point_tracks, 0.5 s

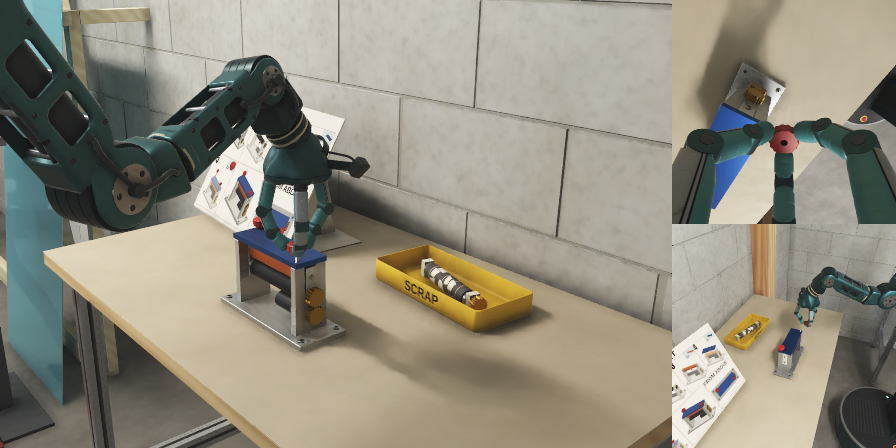R -57 26 1066, -2 95 31, -76 19 -62, 21, tips 0 -19 152, 17 10 151, -16 9 152. Base. Camera 552, 0 -94 -33
0: (295.9, 159.5, 1.029)
1: (306.8, 238.4, 1.079)
2: (283.9, 244.2, 1.054)
3: (0.000, -0.019, 0.152)
4: (0.017, 0.010, 0.151)
5: (-0.016, 0.009, 0.152)
base: (0.000, 0.000, 0.000)

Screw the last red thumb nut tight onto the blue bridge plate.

0: (296.5, 152.1, 1.055)
1: (302.9, 229.8, 1.103)
2: (289.7, 233.9, 1.085)
3: (0.000, -0.011, 0.148)
4: (0.007, 0.004, 0.146)
5: (-0.007, 0.003, 0.146)
